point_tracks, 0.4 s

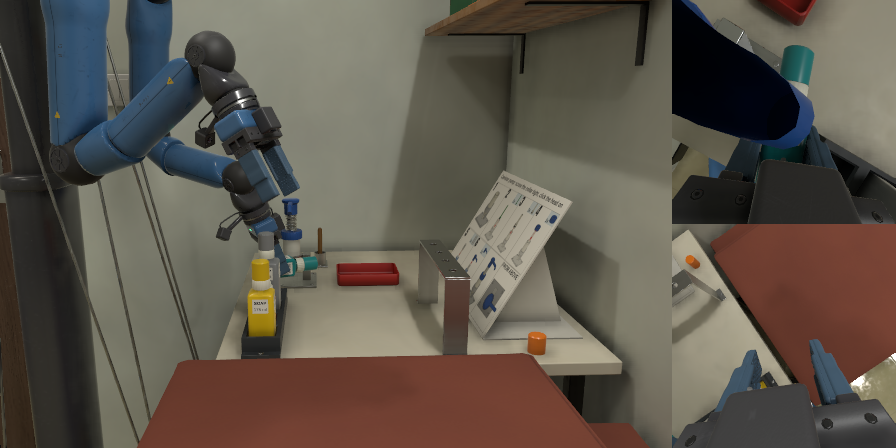R -86 -53 914, 46 89 -1, -39 19 -90, 56. L -130 95 1399, 35 87 34, 38 20 -90, 44. Base. Camera 466, -1 -98 -22
0: (240.8, 116.7, 0.916)
1: (289.3, 184.3, 0.948)
2: (265.2, 191.5, 0.880)
10: (257.5, 218.7, 1.359)
11: (282.4, 268.3, 1.371)
12: (274.0, 261.1, 1.428)
base: (0.000, 0.000, 0.000)

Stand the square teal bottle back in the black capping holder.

0: (240.5, 116.6, 0.915)
1: (289.1, 184.1, 0.948)
2: (264.9, 191.3, 0.880)
10: (251.1, 197.0, 1.328)
11: (273.7, 249.2, 1.330)
12: (272.6, 242.6, 1.387)
